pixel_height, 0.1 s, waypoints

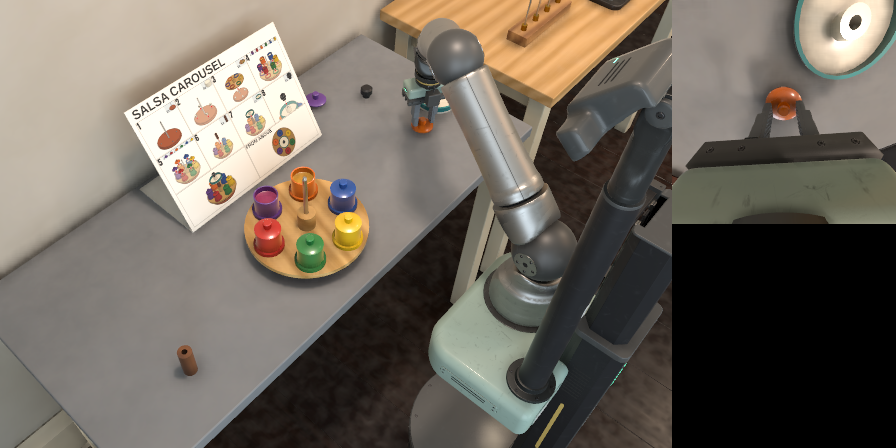R 223 1173 1285, 0 100 0, 96 0 29, 33. Base. Camera 1203, 0 78 63, 100 0 0

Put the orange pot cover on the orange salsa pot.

R422118031500500500467 B500500500
